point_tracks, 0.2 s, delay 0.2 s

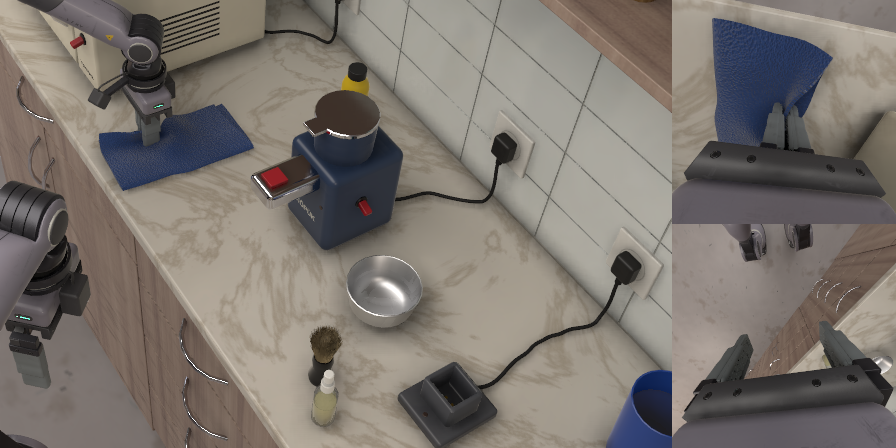R -317 128 1154, -9 65 76, 19 -74 65, 94. L -319 -153 1751, -9 64 76, -53 -68 51, 8. Camera 1277, 9 -65 -76
0: (38.9, 272.3, 1.063)
1: (33.7, 379.8, 1.117)
2: (71.2, 297.7, 1.191)
10: (144.3, 80.8, 1.659)
11: (144.2, 128.2, 1.758)
12: (151.3, 138.6, 1.744)

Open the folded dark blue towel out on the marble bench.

0: (39.7, 272.0, 1.064)
1: (34.3, 379.5, 1.118)
2: (71.8, 297.4, 1.192)
10: (145.9, 80.2, 1.650)
11: (145.4, 128.3, 1.748)
12: (152.4, 138.6, 1.734)
